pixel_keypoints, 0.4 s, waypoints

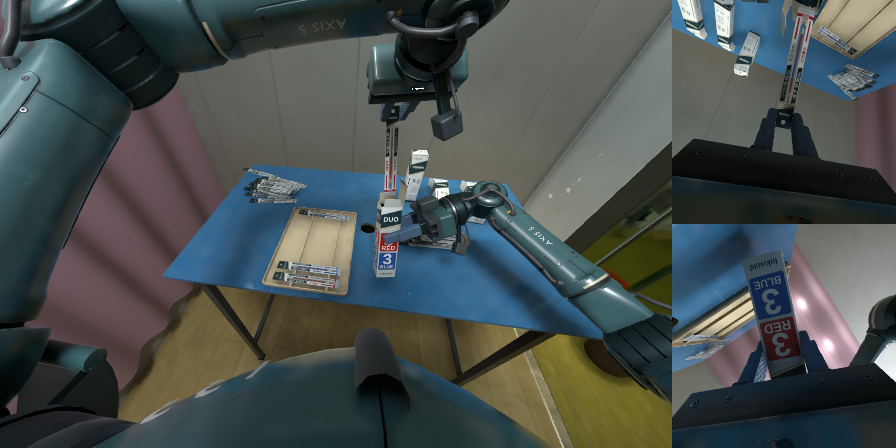R 110 20 482, -94 33 12, 2 38 -92, 42. L 98 -188 377, 1 0 100, -100 6 1, 22. Base. Camera 473, 0 -72 -70

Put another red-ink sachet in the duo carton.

R605484500547505494553521507 L574371627544411588563409588 B500500500
